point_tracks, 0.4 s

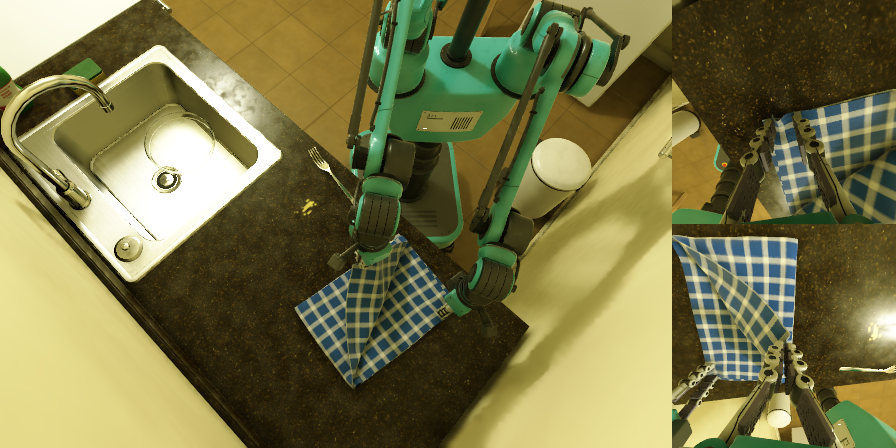R 59 78 961, -4 36 93, -42 -85 31, 2. L 267 197 1038, -6 37 93, -81 52 -27, 27. Camera 1220, 4 -36 -93
0: (368.0, 240.9, 0.849)
1: (364.4, 263.0, 0.958)
2: (360.0, 254.1, 0.964)
10: (465.0, 295.3, 0.927)
11: (440.6, 312.2, 1.032)
12: (455.3, 300.9, 1.044)

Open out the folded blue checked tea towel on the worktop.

0: (367.9, 241.0, 0.849)
1: (364.2, 262.7, 0.958)
2: (360.1, 254.7, 0.964)
10: (465.3, 295.5, 0.930)
11: (442.5, 311.1, 1.036)
12: (453.1, 302.9, 1.046)
